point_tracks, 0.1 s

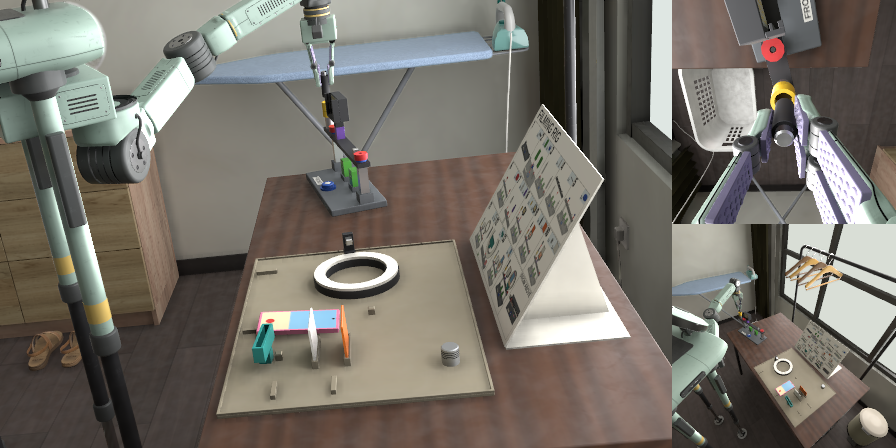R -29 -362 2170, 11 92 37, -99 9 7, 18. Base. Camera 1497, -11 -92 -38
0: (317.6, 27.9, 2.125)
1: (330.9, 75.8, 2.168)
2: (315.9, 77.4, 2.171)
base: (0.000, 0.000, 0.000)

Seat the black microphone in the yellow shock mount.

0: (317.9, 28.6, 2.125)
1: (329.7, 76.7, 2.168)
2: (317.8, 78.0, 2.170)
